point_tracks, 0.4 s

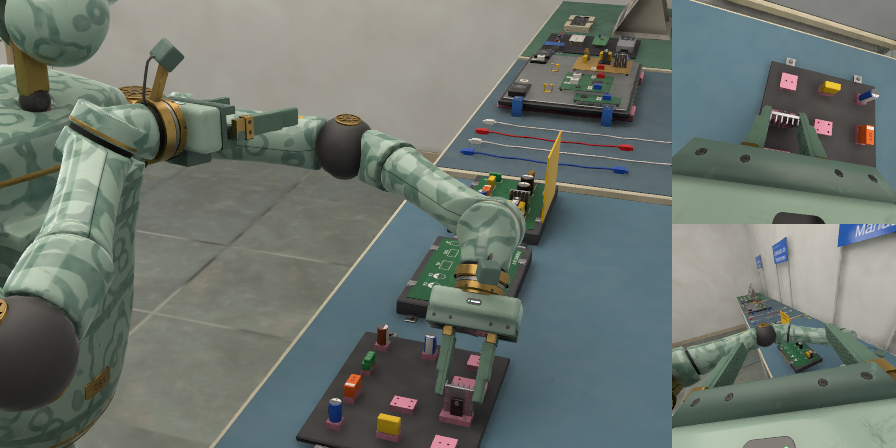R -98 -133 1118, 69 -22 69, 72 18 -67, 110. L 152 203 1156, -23 94 -25, -94 -14 31, 35. Base. Camera 1541, 1 -92 -40
0: (169.8, 126.0, 1.035)
1: (216.8, 105.1, 1.161)
2: (289.8, 116.7, 1.074)
10: (477.4, 294.7, 1.187)
11: (437.2, 384.2, 1.165)
12: (481.2, 393.1, 1.148)
base: (0.000, 0.000, 0.000)

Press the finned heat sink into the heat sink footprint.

0: (169.5, 125.9, 1.035)
1: (216.6, 105.1, 1.161)
2: (289.6, 116.6, 1.074)
10: (471.1, 261.2, 1.190)
11: (455.5, 354.7, 1.158)
12: (471.9, 356.3, 1.155)
